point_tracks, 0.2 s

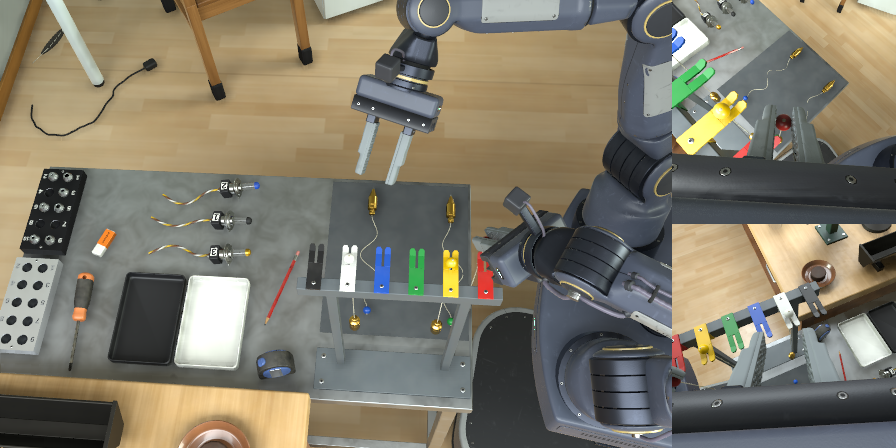R 57 -75 993, -27 92 30, -91 -34 22, 34. L 221 22 1045, -35 -10 93, 80 -56 24, 14. Camera 1370, -5 -46 -89
0: (401.8, 85.1, 0.957)
1: (394.3, 175.6, 0.987)
2: (358.2, 163.0, 0.999)
10: (536.8, 249.7, 0.933)
11: (494.9, 231.7, 1.049)
12: (477.5, 244.8, 1.041)

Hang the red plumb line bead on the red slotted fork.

0: (401.8, 85.2, 0.957)
1: (394.2, 175.7, 0.987)
2: (358.1, 163.1, 0.999)
10: (537.7, 256.0, 0.928)
11: (492.0, 240.0, 1.042)
12: (481.7, 247.8, 1.038)
